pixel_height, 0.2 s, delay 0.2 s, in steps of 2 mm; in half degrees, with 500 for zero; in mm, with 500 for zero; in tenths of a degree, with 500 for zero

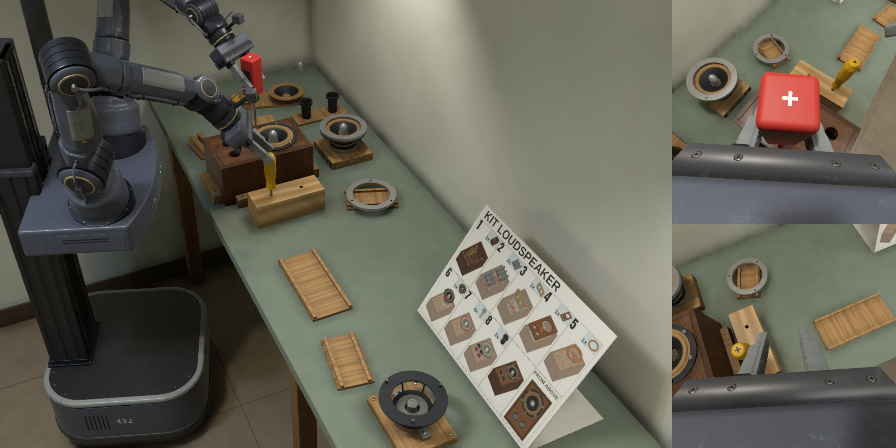R -161 1057 1552, 64 76 7, 9 1 -100, 36. L -214 1026 1843, 59 70 -40, -56 0 -83, 42. Base. Camera 2109, 0 63 77, 100 0 0

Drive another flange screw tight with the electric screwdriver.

R267152526 L253080542501494500490 B500500500
